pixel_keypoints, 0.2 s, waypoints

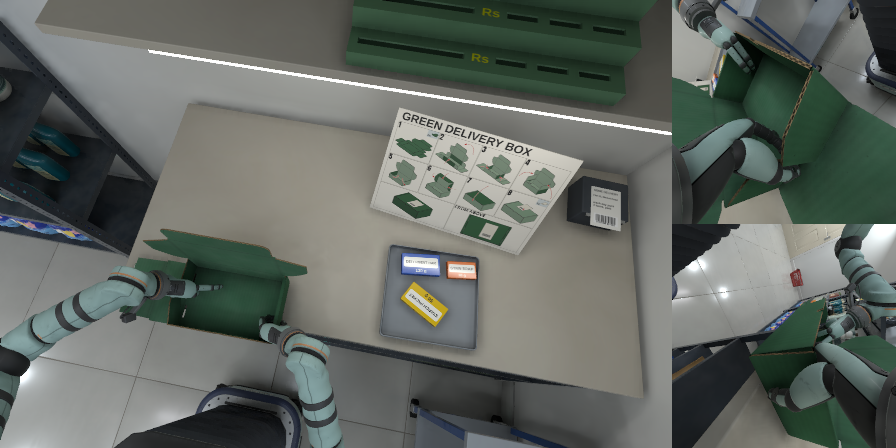R -142 245 961, 7 -12 99, -98 -17 5, 9, tips 14 31 104, 18 53 104, 4 53 105. L -377 159 989, -21 2 98, -97 -15 -21, 38, tips 13 -30 105, 18 -44 100, 3 -118 95. Base. Camera 1861, 1 -34 -94

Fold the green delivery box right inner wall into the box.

R431676494455649494429642496t499478500i500520501m500519501 L341600479335587480364592483t500516500i500482505m500519509 B500500500
